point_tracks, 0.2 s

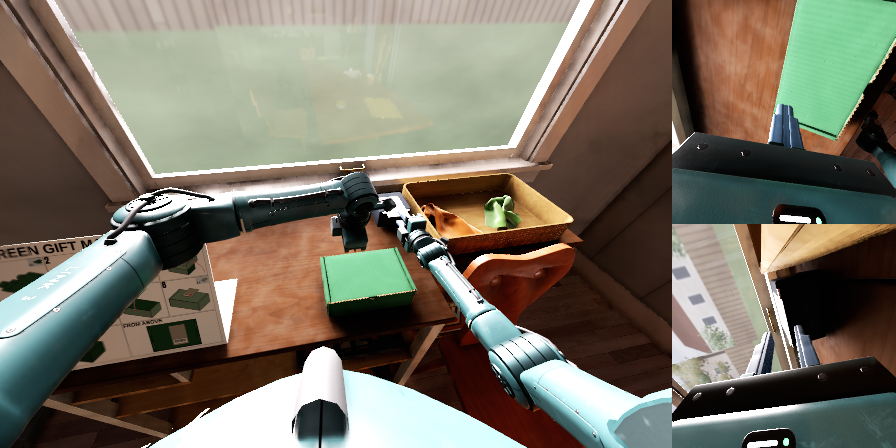R 220 -20 804, -17 -51 84, 3 85 52, 30. L 30 49 609, -4 49 87, 15 86 -48, 0. Base. Camera 613, 0 -74 -67
0: (416.2, 236.9, 0.703)
1: (400.8, 210.4, 0.790)
2: (399.2, 223.2, 0.817)
10: (351.6, 218.1, 0.505)
11: (347.5, 245.6, 0.604)
12: (346.2, 238.6, 0.614)
base: (0.000, 0.000, 0.000)

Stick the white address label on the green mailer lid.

0: (413.5, 234.3, 0.716)
1: (398.8, 208.6, 0.804)
2: (397.2, 221.2, 0.831)
